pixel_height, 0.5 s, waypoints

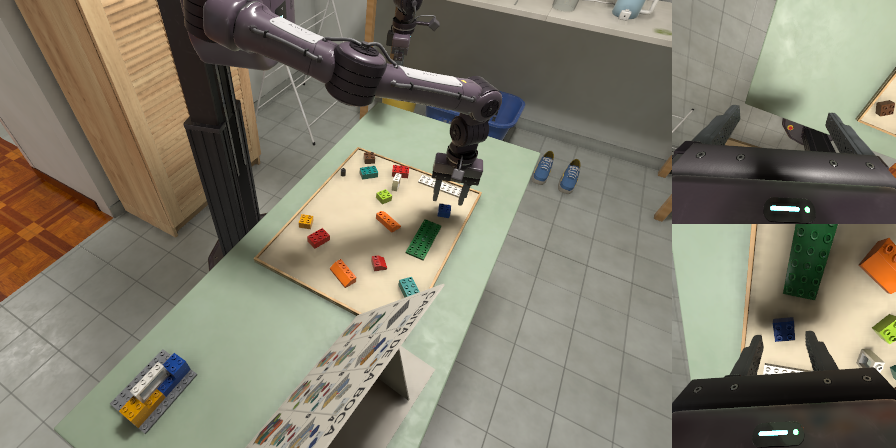R 299 726 761, 0 100 0, -97 0 23, 54. L 204 618 1230, 0 100 0, -22 0 -97, 110. Base. Camera 795, 1 74 68, 100 -1 0

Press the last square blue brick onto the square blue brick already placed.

R448199059500500499500 L397069177 B500500500
